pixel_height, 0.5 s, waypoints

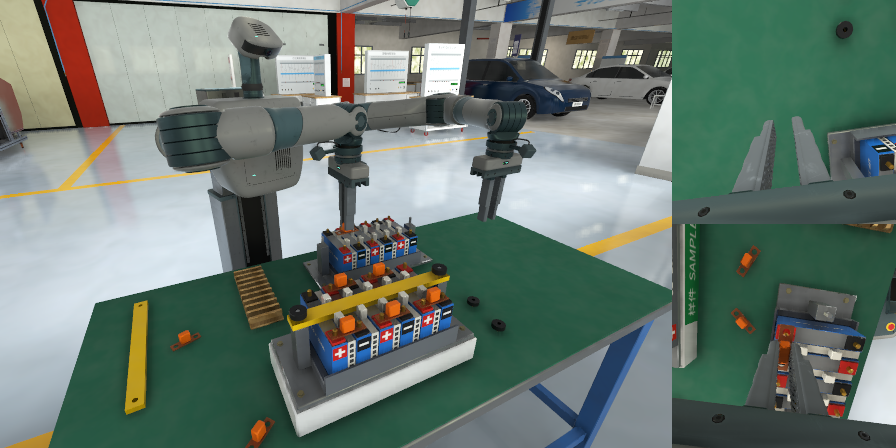R 23 356 769, -1 100 0, -43 -1 90, 13. L 409 362 824, 0 100 0, -91 0 -42, 21. Base. Camera 538, -1 42 91, 100 2 0

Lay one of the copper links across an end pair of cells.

R352228163499502499487 L486214177500500500501 B500500500
